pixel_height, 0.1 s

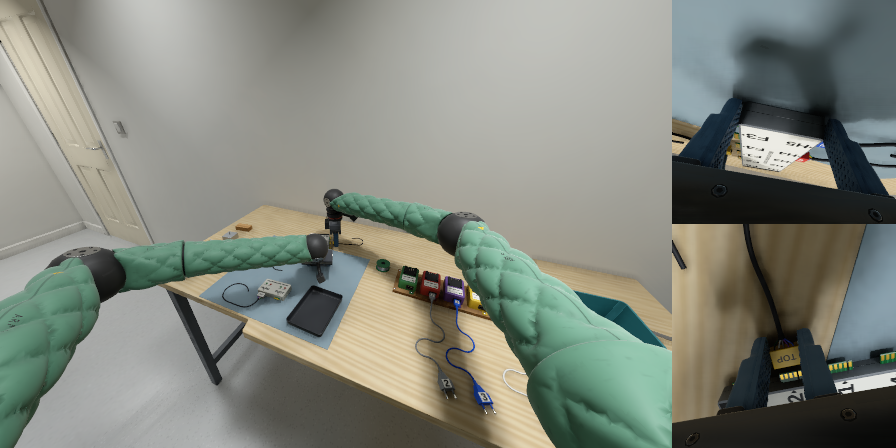R 2 583 870, 4 100 -1, -1 -1 -100, 23. L -67 581 717, 0 79 61, -100 -1 0, 69. Camera 600, 0 49 87, 100 0 0

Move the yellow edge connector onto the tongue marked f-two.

R335241017500500500477 L318264012499500500490
